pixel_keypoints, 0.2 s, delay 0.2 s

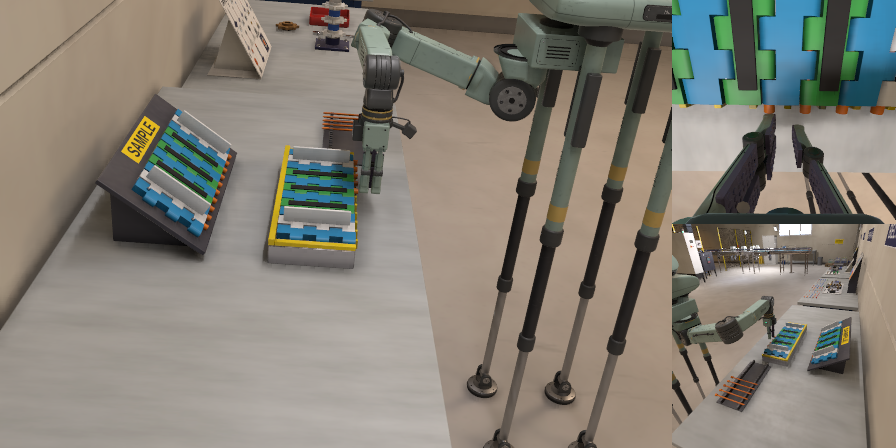R 73 -89 1692, -7 88 47, 1 -47 88, 18. Base. Camera 769, 7 -88 -47

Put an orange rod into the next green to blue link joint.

R540333512 B500500500
